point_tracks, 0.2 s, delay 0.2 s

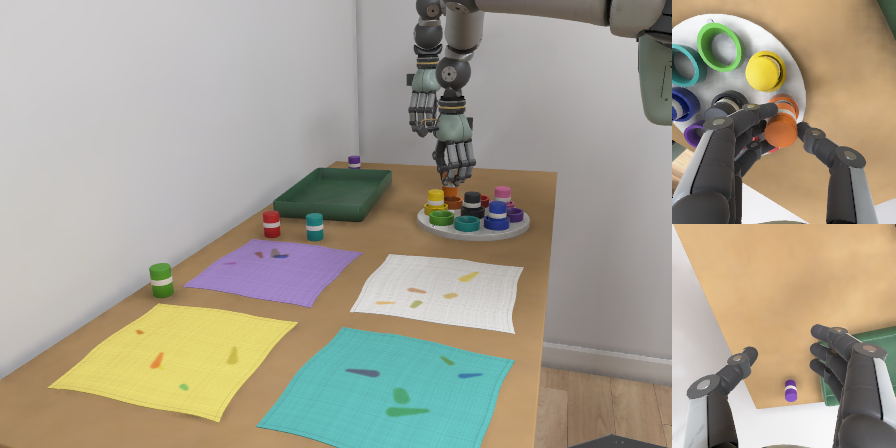R 250 -277 1639, 4 94 33, -44 31 -84, 61, tips 0 -40 145, 23 39 147, 0 38 147, -23 38 147. L 263 -110 1381, 3 94 33, -41 -29 87, 30, tips 0 22 145, 23 -16 145, 0 -26 147, -23 -15 145. Base. Camera 443, -4 -94 -33
0: (426.6, 77.2, 1.600)
1: (430.7, 119.6, 1.673)
2: (421.5, 124.6, 1.605)
3: (0.000, -0.040, 0.145)
4: (0.023, 0.039, 0.147)
5: (0.000, 0.038, 0.147)
6: (-0.023, 0.038, 0.147)
10: (450.5, 123.4, 1.342)
11: (442.8, 172.9, 1.403)
12: (455.3, 177.7, 1.359)
13: (0.000, 0.022, 0.145)
14: (0.023, -0.016, 0.145)
15: (0.000, -0.026, 0.147)
16: (-0.023, -0.015, 0.145)
base: (0.000, 0.000, 0.000)

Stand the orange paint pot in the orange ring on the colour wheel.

0: (426.6, 77.2, 1.599)
1: (430.7, 119.5, 1.673)
2: (421.5, 124.6, 1.605)
3: (0.000, -0.041, 0.145)
5: (0.000, 0.039, 0.147)
6: (-0.023, 0.039, 0.147)
10: (452.0, 126.3, 1.344)
11: (446.0, 176.4, 1.399)
12: (454.9, 179.8, 1.368)
13: (0.000, 0.013, 0.141)
15: (0.000, -0.011, 0.142)
16: (-0.023, -0.016, 0.145)
